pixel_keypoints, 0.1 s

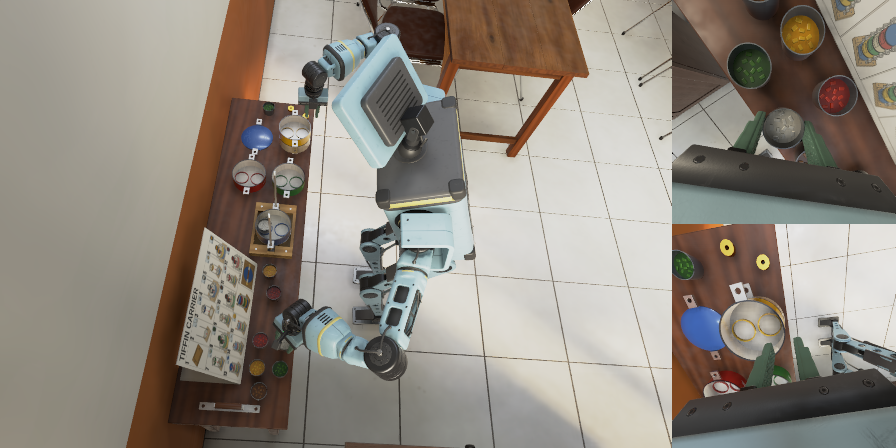R -95 -433 1824, -10 46 88, 99 1 10, 28. L -171 392 1531, -28 60 75, -67 -68 29, 51. Base. Camera 1586, 10 -47 -88

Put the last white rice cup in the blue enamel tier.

R477302500469334500481335500 L455646487442659487453680489 B500500500
